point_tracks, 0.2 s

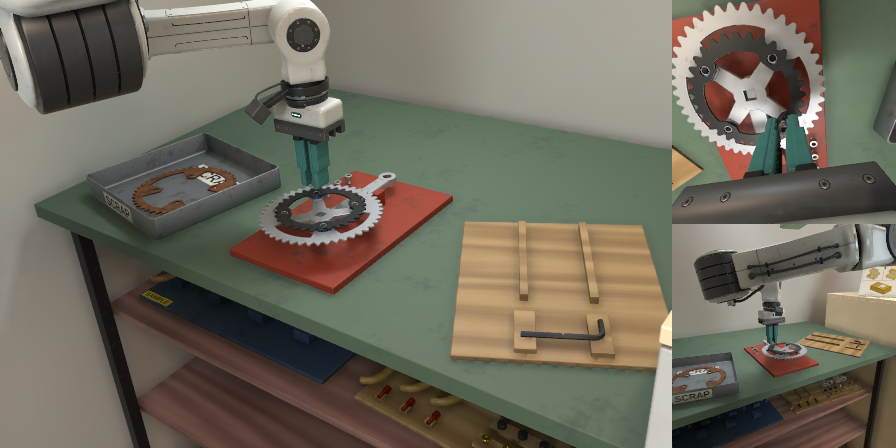R -32 -71 1145, 8 87 48, -79 -23 57, 12. Base. Camera 575, -9 -87 -48
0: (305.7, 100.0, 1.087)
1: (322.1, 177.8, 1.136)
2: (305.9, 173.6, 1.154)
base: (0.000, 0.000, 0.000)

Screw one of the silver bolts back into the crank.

0: (306.3, 104.5, 1.091)
1: (319.7, 181.1, 1.142)
2: (309.2, 178.4, 1.154)
